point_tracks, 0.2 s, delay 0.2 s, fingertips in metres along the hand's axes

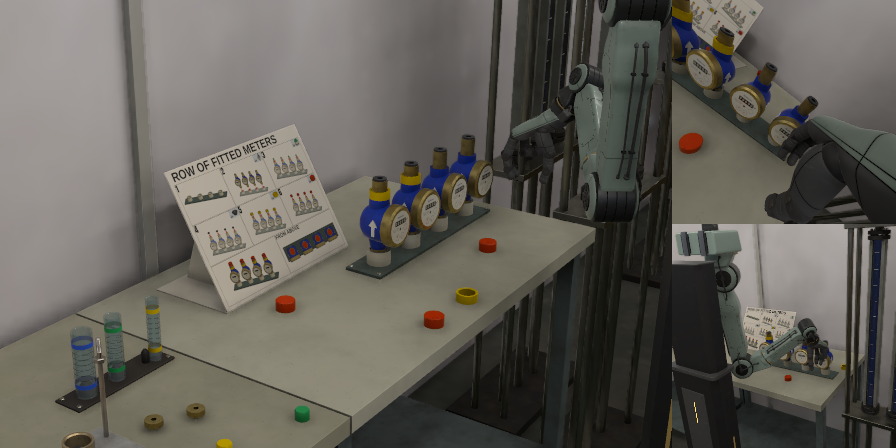R 449 -117 2506, 1 94 35, -82 -19 54, 57, tips 19 19 149, 31 94 150, 8 94 150, -14 49 79. Base. Camera 941, 0 -93 -37
0: (530.1, 123.1, 2.465)
1: (542.7, 175.7, 2.486)
2: (512.5, 170.3, 2.527)
3 thumb: (0.019, 0.019, 0.149)
4 index: (0.031, 0.094, 0.150)
5 middle: (0.008, 0.094, 0.150)
6 ring: (-0.014, 0.049, 0.079)
base: (0.000, 0.000, 0.000)

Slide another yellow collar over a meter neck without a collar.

0: (522.4, 137.7, 2.414)
1: (537.5, 189.8, 2.443)
2: (503.8, 187.6, 2.465)
4 index: (0.031, 0.095, 0.150)
